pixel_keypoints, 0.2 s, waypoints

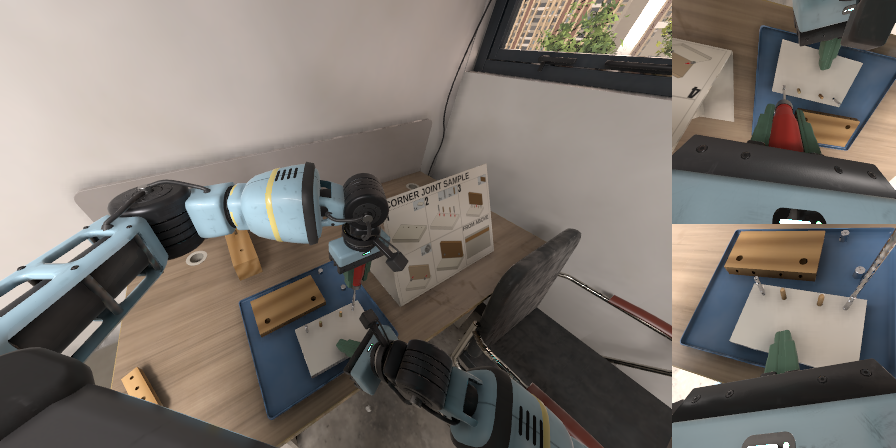R 17 277 510, -57 23 79, 60 -53 60, 0. L 45 120 499, 0 75 66, -89 30 -35, 27. Base. Camera 581, 0 -76 -65

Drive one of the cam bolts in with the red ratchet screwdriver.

R544699512504688510509676510 L522526516514583525523580501 B500500500
